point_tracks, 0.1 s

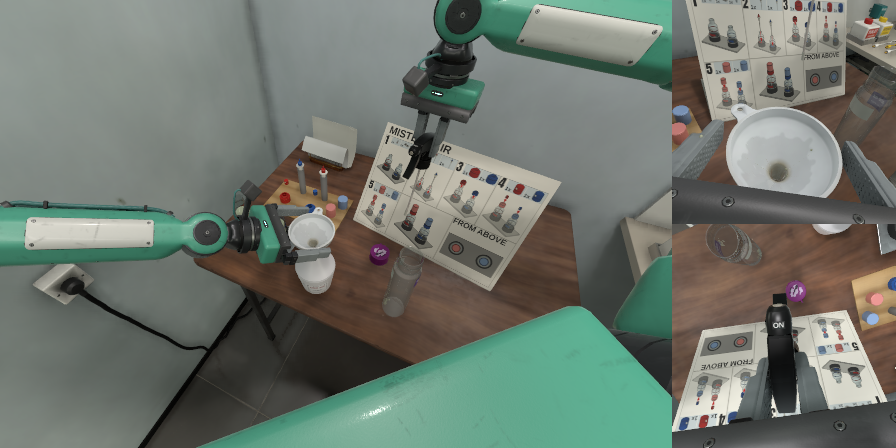R 166 -143 519, 0 65 76, -83 -42 36, 21. L -48 14 586, 84 -3 55, 41 70 -59, 110. Base. Head -18 49. Camera 665, 0 -65 -76
0: (444.3, 77.6, 0.428)
1: (435.7, 149.2, 0.512)
2: (414.6, 142.0, 0.526)
10: (254.6, 232.6, 0.520)
11: (323.8, 253.8, 0.548)
12: (301.2, 208.9, 0.624)
base: (0.000, 0.000, 0.000)
head: (-0.319, 0.861)

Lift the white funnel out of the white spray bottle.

0: (444.5, 77.5, 0.428)
1: (430.3, 147.3, 0.515)
2: (420.0, 143.8, 0.522)
10: (254.8, 232.6, 0.520)
11: (324.1, 253.8, 0.548)
12: (301.5, 208.9, 0.624)
